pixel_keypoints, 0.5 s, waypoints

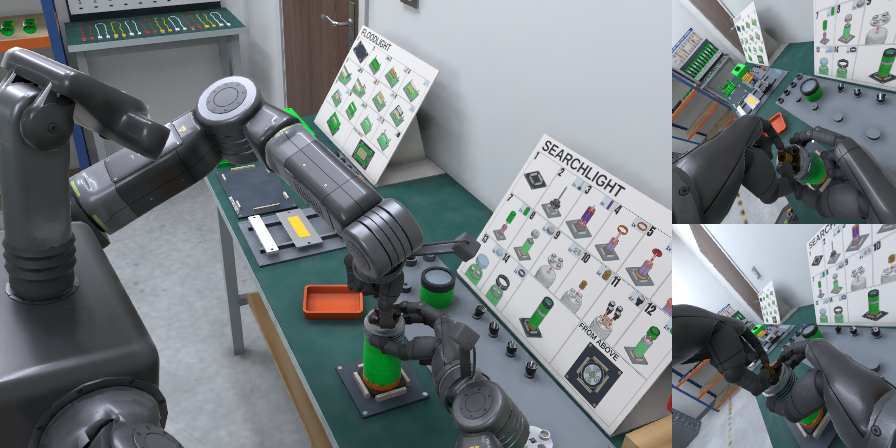R 77 153 927, -80 -7 59, 55 -46 70, 49, tips 18 15 124, 28 79 125, 6 80 125, -10 43 56, -22 42 51. L 69 127 922, 1 85 52, 0 52 -85, 12, tips 17 -27 106, 18 -64 108, 7 -45 63, -10 -43 56, -22 -41 51. Base. Camera 1533, 0 -85 -53

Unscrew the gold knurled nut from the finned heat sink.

R627683504542678509560646499t500548481i492470492m501475491r500499500l500500500 L552527501540635512557628491t500500500i500499500m500501510r500501508l500502505 B500500500
